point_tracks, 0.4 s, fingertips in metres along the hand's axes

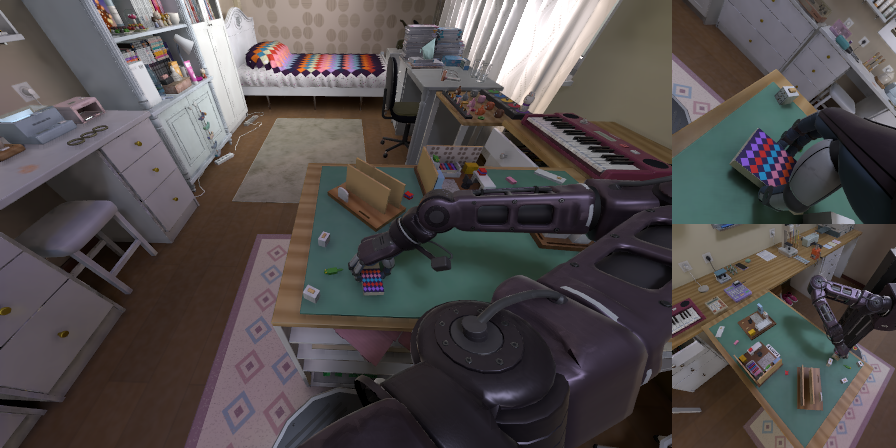R 77 112 493, 0 70 71, -100 3 -2, 38, tips 13 13 104, 20 64 105, 5 64 105, -8 33 51, -17 33 46. Base. Head -38 46. Camera 472, 0 -69 -72
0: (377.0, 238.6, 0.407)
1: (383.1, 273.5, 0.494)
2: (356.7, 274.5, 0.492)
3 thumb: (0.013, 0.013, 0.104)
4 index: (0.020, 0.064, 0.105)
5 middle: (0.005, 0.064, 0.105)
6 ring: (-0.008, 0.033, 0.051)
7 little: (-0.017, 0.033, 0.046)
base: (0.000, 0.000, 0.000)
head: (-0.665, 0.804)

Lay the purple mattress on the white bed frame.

0: (377.4, 236.8, 0.406)
1: (380.2, 272.5, 0.492)
2: (360.3, 273.1, 0.491)
3 thumb: (0.014, 0.027, 0.102)
4 index: (0.019, 0.057, 0.105)
5 middle: (0.005, 0.058, 0.104)
6 ring: (-0.008, 0.033, 0.050)
7 little: (-0.017, 0.033, 0.044)
